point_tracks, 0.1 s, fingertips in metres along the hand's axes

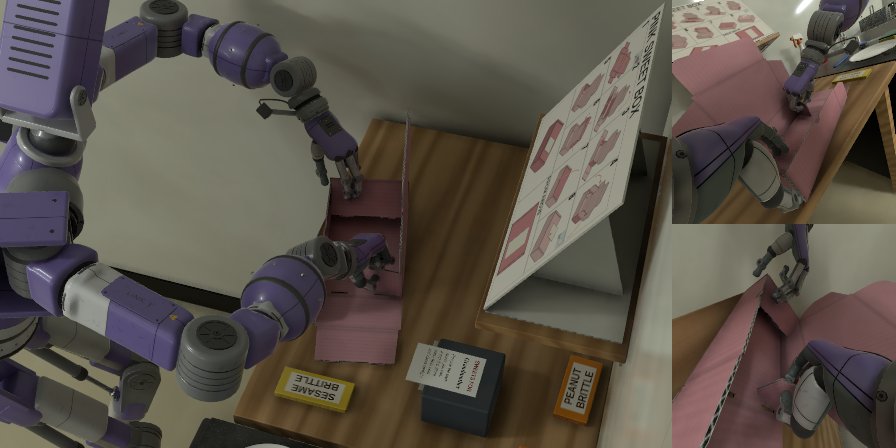R 80 97 1863, 46 61 64, 38 -79 48, 0, tips 15 37 105, 19 50 108, 7 46 61, -10 43 56. L 2 -73 1986, 12 82 56, -67 -35 66, 59, tips 15 -11 124, 24 -82 126, 8 -89 127, -10 -40 66. Base. Camera 2304, -4 -68 -73
0: (349.0, 236.5, 1.787)
1: (377.6, 281.7, 1.859)
2: (381.6, 272.6, 1.868)
3 thumb: (0.015, 0.037, 0.105)
4 index: (0.019, 0.050, 0.108)
5 middle: (0.007, 0.046, 0.061)
6 ring: (-0.010, 0.043, 0.056)
10: (328.4, 129.7, 1.919)
11: (322.4, 177.9, 2.012)
12: (350.2, 191.5, 1.960)
13 thumb: (0.015, -0.011, 0.124)
14 index: (0.024, -0.082, 0.126)
15 middle: (0.008, -0.089, 0.127)
16 ring: (-0.010, -0.040, 0.066)
base: (0.000, 0.000, 0.000)

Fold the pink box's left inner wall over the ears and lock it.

0: (349.6, 242.6, 1.798)
1: (377.0, 287.8, 1.870)
2: (381.0, 278.7, 1.880)
3 thumb: (0.022, 0.059, 0.089)
4 index: (0.024, 0.030, 0.090)
5 middle: (0.007, 0.045, 0.062)
6 ring: (-0.010, 0.042, 0.056)
10: (334.6, 129.4, 1.923)
11: (330.4, 176.8, 2.017)
12: (352.7, 191.9, 1.964)
15 middle: (0.006, -0.078, 0.125)
